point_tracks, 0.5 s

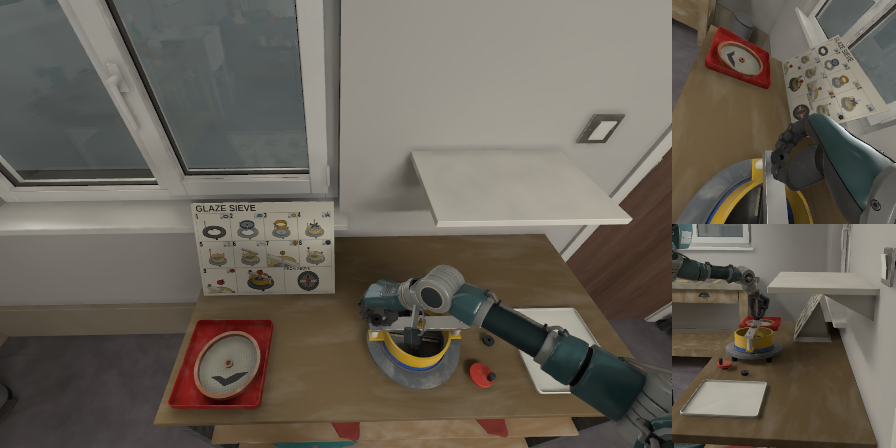R 100 233 708, 1 70 71, -88 -33 34, 22, tips 15 28 124, 24 64 125, 7 65 125, -10 42 56, -22 41 51. Base. Camera 821, 0 -71 -71
0: (380.8, 291.9, 0.622)
1: (383.8, 321.6, 0.701)
2: (367.9, 314.1, 0.715)
3: (0.015, 0.028, 0.124)
4: (0.024, 0.064, 0.125)
5: (0.007, 0.065, 0.125)
6: (-0.010, 0.042, 0.056)
7: (-0.022, 0.041, 0.051)
base: (0.000, 0.000, 0.000)

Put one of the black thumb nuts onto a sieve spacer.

0: (380.6, 292.3, 0.625)
1: (380.8, 320.5, 0.706)
2: (370.6, 315.6, 0.715)
3: (0.017, 0.042, 0.120)
4: (0.023, 0.055, 0.123)
5: (0.006, 0.060, 0.123)
7: (-0.021, 0.041, 0.052)
